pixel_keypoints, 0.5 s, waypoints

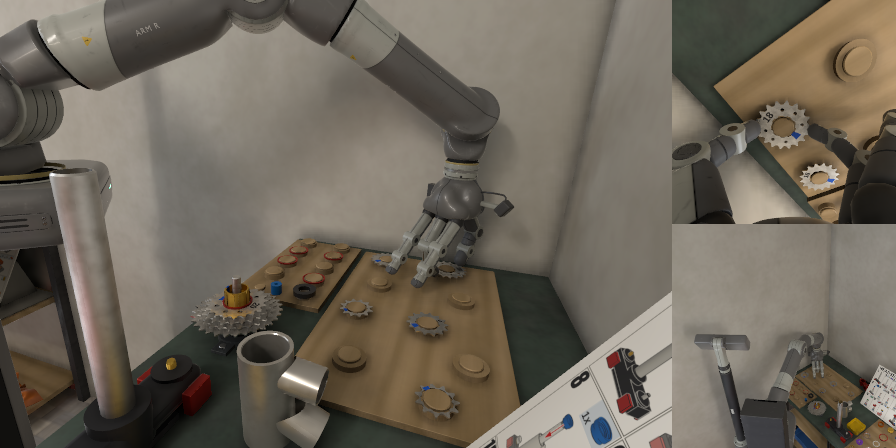R 221 80 714, -3 95 32, -80 16 -58, 61, tips 0 -43 167, 30 124 157, 0 42 170, -30 125 157. Camera 320, 4 -95 -31

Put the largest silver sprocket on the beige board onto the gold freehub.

R618474501619555494598566509t500504498i500499501m500494499r500498501
